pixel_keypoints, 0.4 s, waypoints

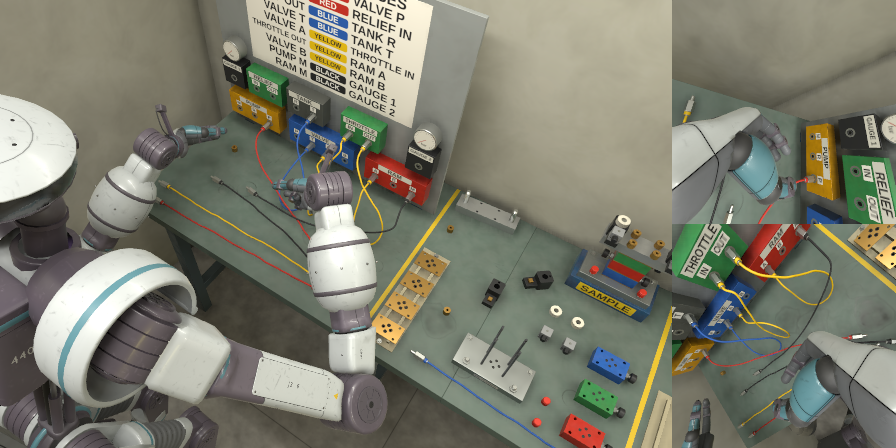R -133 -86 1357, -81 -18 56, 47 38 80, 16, tips 22 33 153, 23 83 155, 9 54 93. L -353 -272 1558, 80 -24 55, 57 5 -82, 38, tips 21 -29 153, 33 -87 155, 9 -87 154. Base. Camera 2067, 2 -59 -80

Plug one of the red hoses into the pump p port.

R485459500443443498453454502t500500500i500500500m500500500 L354380513392351507389365509t500500500i500500500m500500500 B500500500
